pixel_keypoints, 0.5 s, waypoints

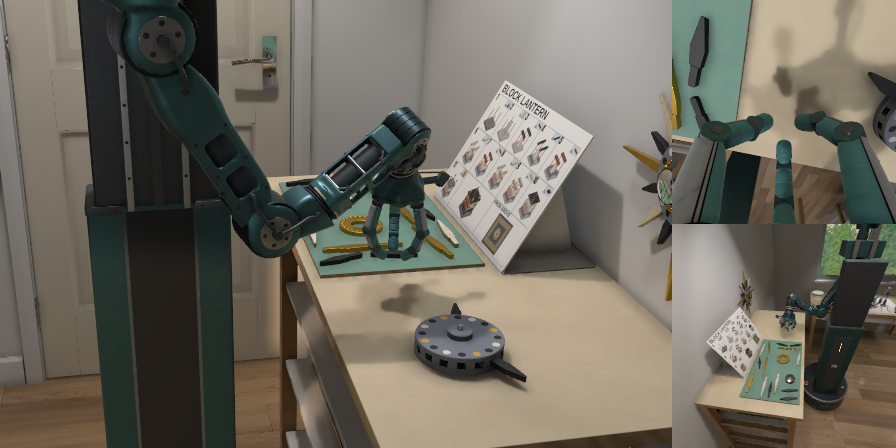R 102 44 1608, -5 93 36, -3 36 -93, 28, tips 0 -23 153, 19 11 152, -19 11 152. Base. Camera 742, 2 -92 -39

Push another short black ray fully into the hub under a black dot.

R499412549492495549504511550t500500500i500500500m500500500 B500500500
